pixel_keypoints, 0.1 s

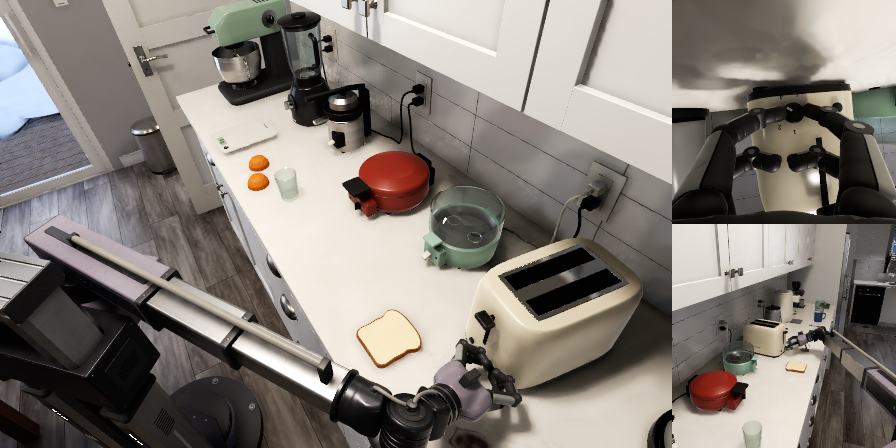R 292 262 738, 77 -13 62, -56 -59 58, 17, tips 19 -5 138, 18 28 146, -18 11 108, -18 -11 108. Camera 775, -10 -73 -68

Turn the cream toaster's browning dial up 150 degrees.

R625758492664722508655707493t500511494i500480494m500500500r500500500
